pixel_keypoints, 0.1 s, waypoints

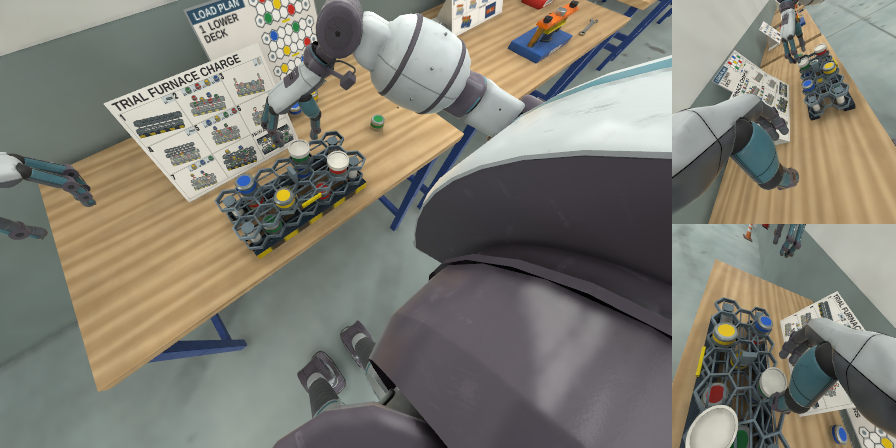R -102 -229 611, 0 43 91, -99 13 -6, 67, tips 22 14 153, 34 101 155, 9 102 155. L -514 -20 437, 1 44 90, -56 75 -36, 66, tips 22 -15 153, 34 -101 155, 9 -101 155. Base. Head -38 64. Camera 651, 0 -43 -90

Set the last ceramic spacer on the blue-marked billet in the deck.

R451273399480346418441352417t500500500i500500500m500500500 L138420500198509498247457502t500500500i500500500m500500500 B500500500 E502500
